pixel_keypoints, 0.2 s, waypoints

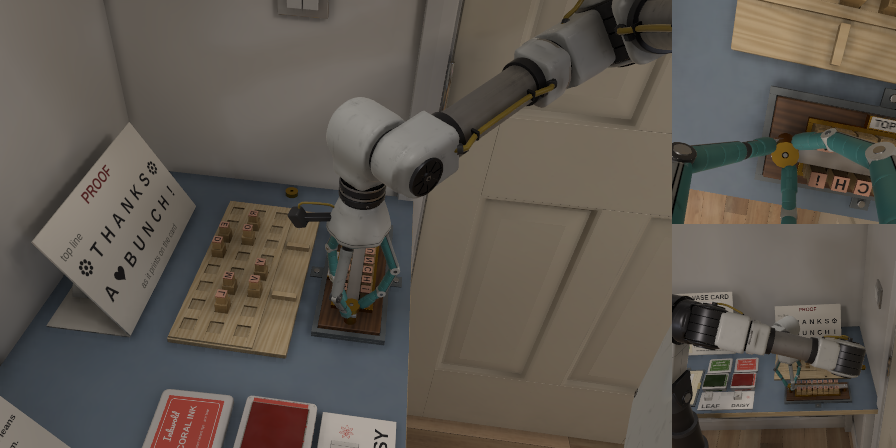R 23 122 851, -5 77 63, 44 -55 71, 19, tips 0 -15 198, 16 6 199, -12 13 199. Base. Camera 691, 5 -77 -64

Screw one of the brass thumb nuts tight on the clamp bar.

R520530500512627507519611494t500519493i467499488m516471489 B500500500
